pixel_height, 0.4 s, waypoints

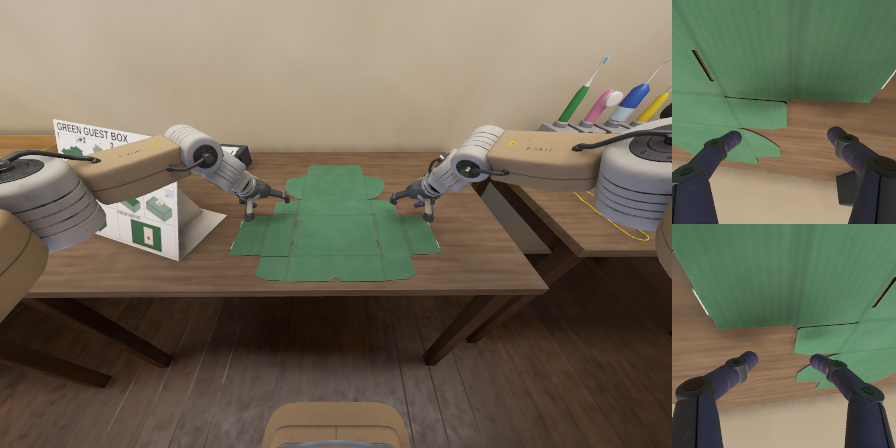R 219 440 544, -12 82 56, -99 -15 0, 54, tips 0 -36 146, 0 35 147. L -205 437 542, 12 82 56, -99 15 -1, 90, tips 0 54 146, 0 -53 146. Base. Head 0 44. Camera 484, 0 70 72, 100 0 0

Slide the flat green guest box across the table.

R404210018501500500501t500500500i500500499 L270209022500500500500t500500500i500500500
